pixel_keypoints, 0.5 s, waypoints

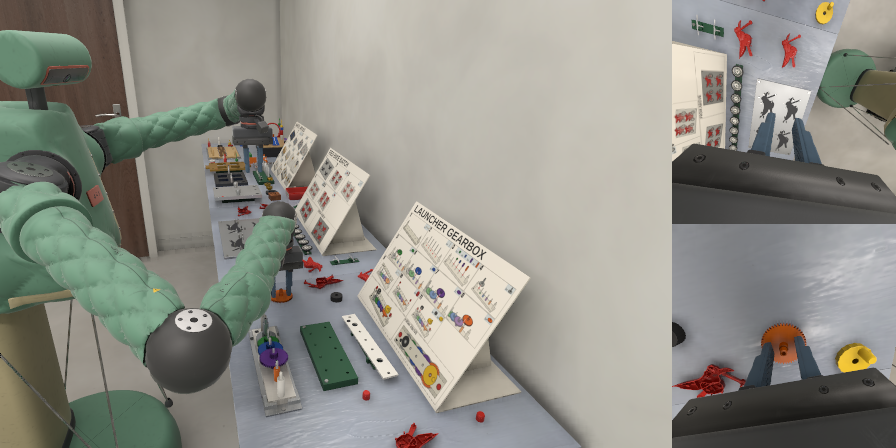R -148 181 1148, -3 93 36, -95 8 -29, 30. L -245 -167 1273, -3 93 37, -95 8 -29, 25. Base. Camera 613, 3 -93 -37

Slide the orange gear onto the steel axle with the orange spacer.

R444533494448594491441596498 L416354500 B500500500
